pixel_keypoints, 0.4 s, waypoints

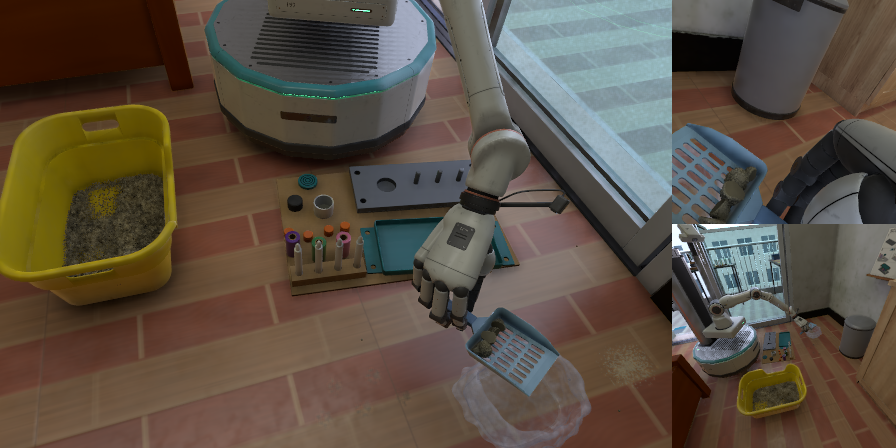R 224 159 818, 12 76 64, -63 56 -54, 16, tips 22 45 177, 31 84 180, 6 82 179, -16 62 159, -31 63 143. Base. Camera 895, 4 -62 -78

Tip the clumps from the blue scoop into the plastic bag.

R627561498626625494620637503t502525492i498487496m500488494r500502503l500500500 B500500500
